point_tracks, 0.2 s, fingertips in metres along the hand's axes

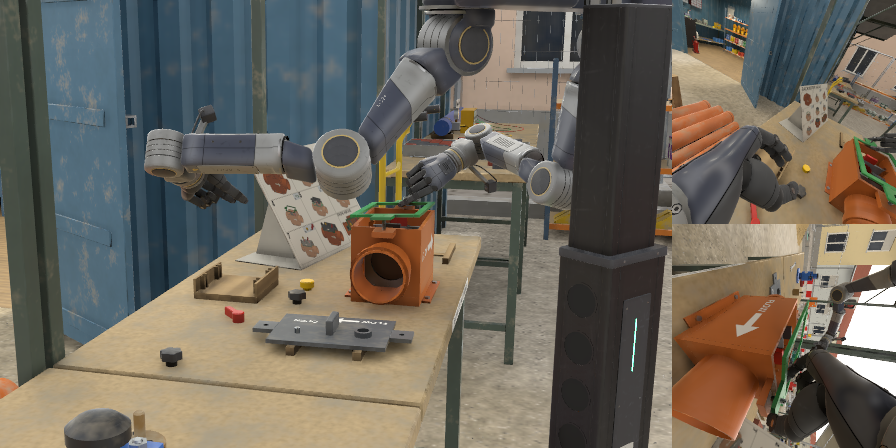R 164 -54 1948, -78 54 30, -26 16 -95, 31, tips 16 15 124, 15 79 125, 6 45 62, -10 43 56, -22 42 51. L -193 -53 1609, 70 47 53, 52 18 -84, 28, tips 15 -25 125, 24 -68 126, 7 -68 125, -10 -40 66, -22 -39 60. Base. Camera 544, 0 -98 -21
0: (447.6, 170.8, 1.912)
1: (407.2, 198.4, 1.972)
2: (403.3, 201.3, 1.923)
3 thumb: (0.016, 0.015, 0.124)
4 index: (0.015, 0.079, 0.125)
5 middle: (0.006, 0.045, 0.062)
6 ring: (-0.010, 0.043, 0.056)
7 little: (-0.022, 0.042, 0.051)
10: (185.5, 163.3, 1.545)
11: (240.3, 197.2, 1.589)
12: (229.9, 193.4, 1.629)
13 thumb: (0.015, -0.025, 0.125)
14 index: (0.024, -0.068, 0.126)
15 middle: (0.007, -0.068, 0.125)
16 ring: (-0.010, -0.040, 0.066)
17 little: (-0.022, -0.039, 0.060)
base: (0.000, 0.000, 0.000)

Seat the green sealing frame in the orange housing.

0: (447.8, 174.4, 1.914)
1: (406.9, 202.2, 1.967)
2: (404.1, 204.3, 1.933)
3 thumb: (0.017, 0.034, 0.121)
4 index: (0.016, 0.060, 0.123)
6 ring: (-0.010, 0.044, 0.056)
7 little: (-0.021, 0.041, 0.052)
13 thumb: (0.015, -0.024, 0.125)
14 index: (0.024, -0.069, 0.126)
17 little: (-0.021, -0.039, 0.059)
